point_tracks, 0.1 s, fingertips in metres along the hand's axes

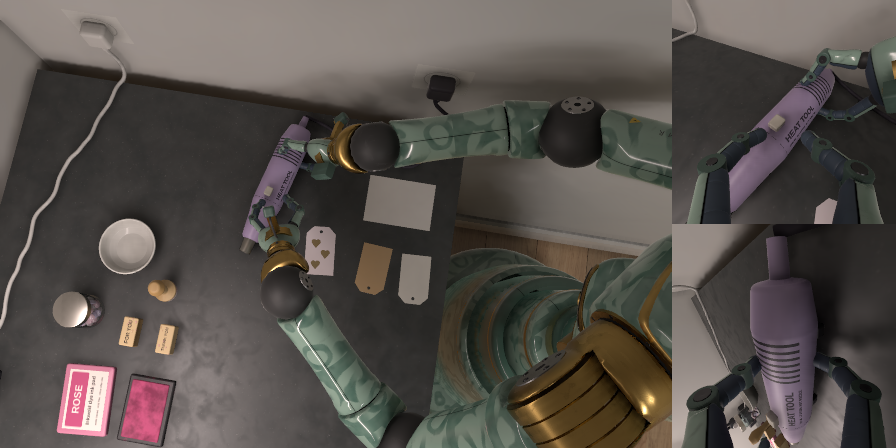R -67 -102 955, -69 1 72, 65 42 63, 33, tips 0 -20 95, 0 24 96. L -90 -32 908, -16 -68 71, 98 -20 3, 24, tips 0 18 96, 0 -17 97. Camera 954, -1 -19 -98
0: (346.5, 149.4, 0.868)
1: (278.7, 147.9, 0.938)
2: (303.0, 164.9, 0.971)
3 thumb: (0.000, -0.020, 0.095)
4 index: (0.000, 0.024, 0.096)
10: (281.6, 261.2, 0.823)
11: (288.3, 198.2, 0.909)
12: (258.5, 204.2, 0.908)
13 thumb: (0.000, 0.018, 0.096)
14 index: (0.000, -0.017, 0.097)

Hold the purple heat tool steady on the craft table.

0: (346.5, 149.5, 0.869)
1: (282.4, 150.4, 0.944)
2: (299.7, 162.6, 0.967)
3 thumb: (0.000, 0.014, 0.073)
4 index: (0.000, -0.022, 0.060)
10: (283.5, 260.4, 0.827)
11: (288.9, 197.8, 0.913)
12: (259.3, 204.2, 0.912)
14 index: (0.000, -0.018, 0.097)
